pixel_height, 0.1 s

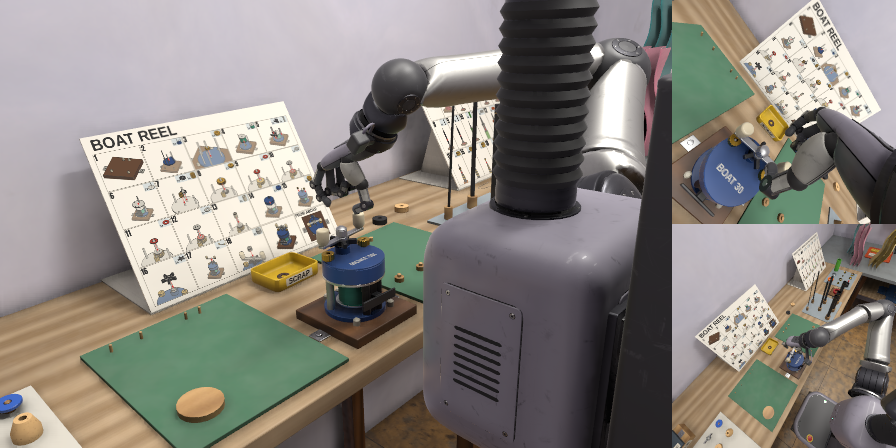R -7 270 780, 0 100 0, -75 0 66, 28, tips 13 10 92, 13 65 92, 5 36 62, -8 34 56. Base. Camera 429, -2 35 94, 100 5 0

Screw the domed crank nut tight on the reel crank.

R339210159501444500490t501508499i500496500r500500500 B500500500
